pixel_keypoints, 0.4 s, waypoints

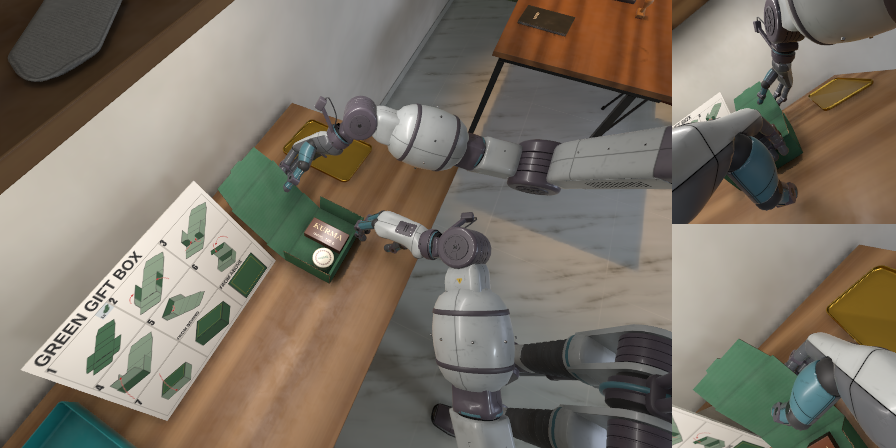R -132 -108 880, -55 83 -2, -44 -28 85, 36, tips 21 30 153, 30 86 155, 6 87 155. L 108 40 876, -27 32 91, 83 55 5, 49, tips 21 -23 153, 30 -93 154, 6 -93 154. Base. Camera 830, -3 -50 -87

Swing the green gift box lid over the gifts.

R492377456475444465461434442t500504500i500497500m500500500 L561500501553534501529510500t500500500i500500500m500499501 B500500500
